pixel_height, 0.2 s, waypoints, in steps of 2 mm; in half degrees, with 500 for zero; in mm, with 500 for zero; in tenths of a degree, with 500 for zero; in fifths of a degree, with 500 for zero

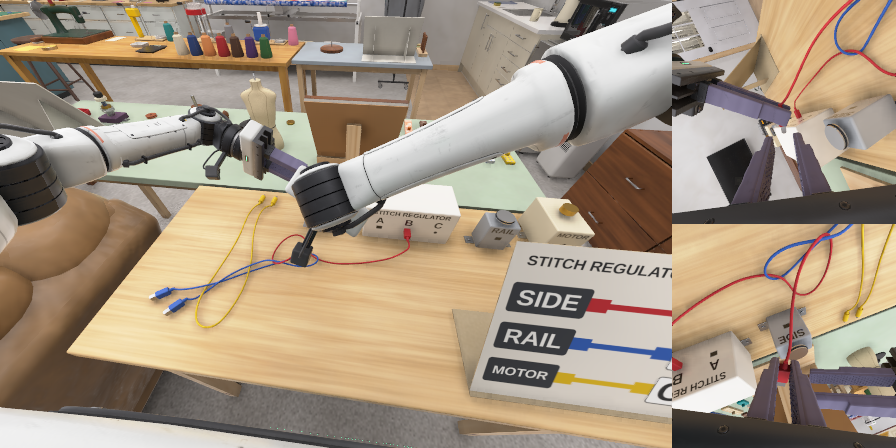R -12 360 379, 0 71 70, -83 -40 40, 15. L -43 333 421, 89 37 -25, -28 90 33, 27. Base. Head 6 48. Camera 1347, 0 74 67, 100 0 0

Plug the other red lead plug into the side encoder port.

R329204494500500500485 L316182507500500500500 B500500521
